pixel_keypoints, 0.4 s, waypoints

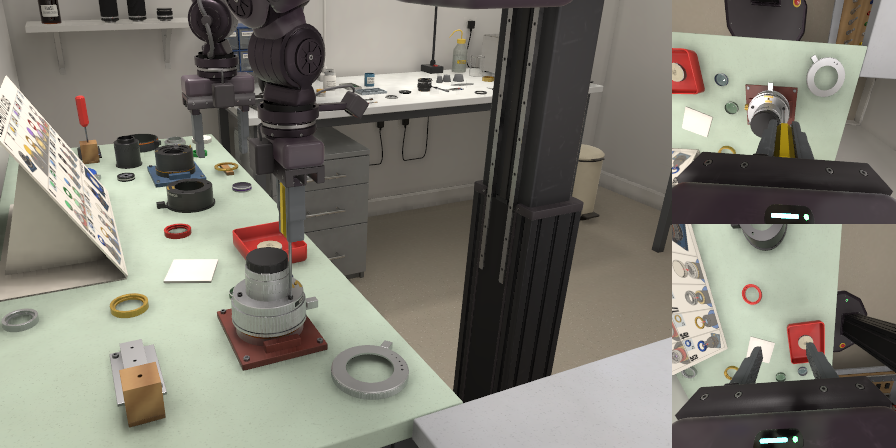R -193 -130 1013, -1 92 40, 92 -15 37, 62. L -55 4 739, -1 92 40, 38 37 -85, 20. Base. Camera 471, 1 -92 -40

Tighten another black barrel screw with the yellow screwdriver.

R381278500362389500409381500 L452367500451512511458503489 B500500500
